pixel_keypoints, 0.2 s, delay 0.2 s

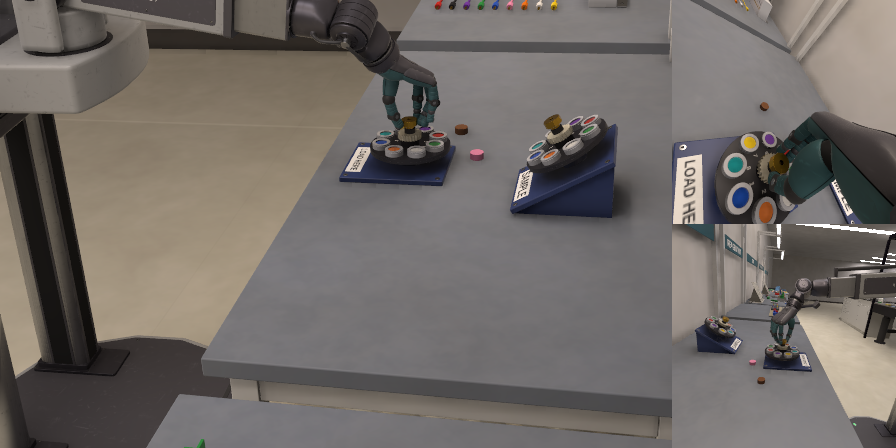R 131 -187 1987, 6 89 45, 87 -27 41, 24, tips 15 26 122, 21 67 123, 4 64 123, -12 61 119, -27 63 108. Base. Camera 831, -7 -89 -45

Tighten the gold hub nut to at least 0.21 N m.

R570246500566344503578340497t502526490i499483496m501493497r500498500l500497500 B500500500
